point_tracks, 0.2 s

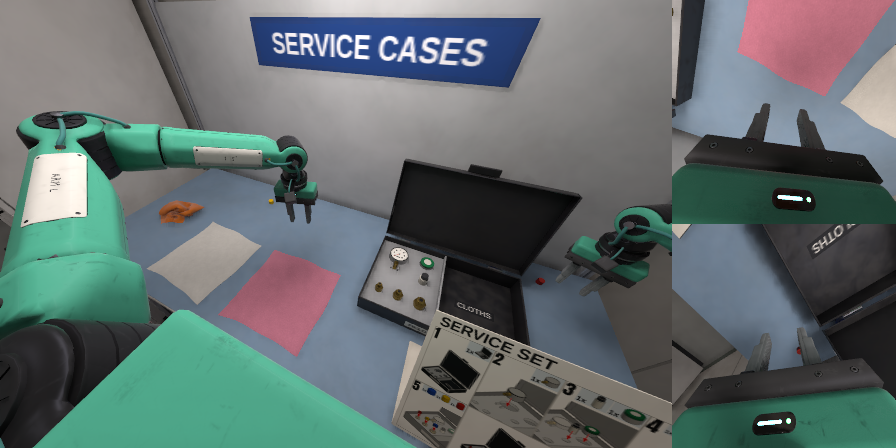R 596 151 563, 0 73 68, -65 -51 56, 38. L -109 -18 688, 1 73 69, -99 -9 11, 40. Base. Head 26 43. Camera 668, 0 -73 -69
0: (612.4, 252.6, 0.481)
1: (587.0, 291.1, 0.547)
2: (558.3, 275.8, 0.579)
10: (294.4, 184.0, 0.605)
11: (290.1, 216.2, 0.691)
12: (309.0, 218.0, 0.684)
base: (0.000, 0.000, 0.000)
head: (0.449, 0.751)

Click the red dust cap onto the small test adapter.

0: (625.9, 254.0, 0.477)
1: (599.5, 293.1, 0.542)
2: (568.4, 276.8, 0.575)
10: (294.3, 184.0, 0.605)
11: (290.0, 216.2, 0.691)
12: (309.0, 218.0, 0.685)
head: (0.449, 0.753)
